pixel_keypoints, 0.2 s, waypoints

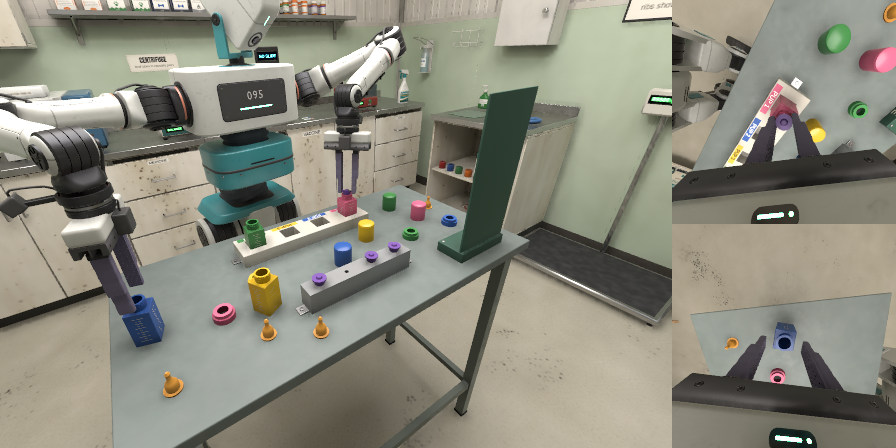R -369 123 563, 3 87 49, -33 -45 83, 66. L 34 -106 945, 0 92 38, 97 9 -23, 30. Base. Camera 485, -3 -87 -49

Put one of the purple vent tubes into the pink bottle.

R275533524294639522304592521 L510387500516447502503446499 B500500500
